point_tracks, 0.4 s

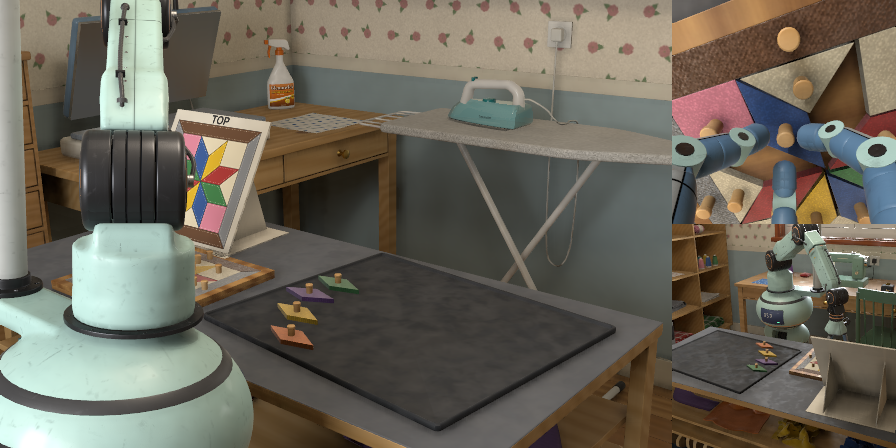R -355 89 1699, 2 96 29, -3 -29 96, 24, tips 0 -20 146, 17 10 146, -17 10 146. Base. Camera 1413, -2 -95 -30
0: (142.8, 209.4, 1.663)
1: (146.0, 274.1, 1.678)
2: (150.0, 266.2, 1.719)
3: (0.000, -0.020, 0.146)
4: (0.017, 0.010, 0.146)
5: (-0.017, 0.010, 0.146)
base: (0.000, 0.000, 0.000)

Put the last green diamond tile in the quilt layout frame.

0: (189.1, 195.9, 1.656)
1: (192.4, 261.0, 1.671)
2: (194.2, 253.1, 1.713)
3: (0.000, -0.021, 0.146)
4: (0.018, 0.010, 0.146)
5: (-0.018, 0.011, 0.146)
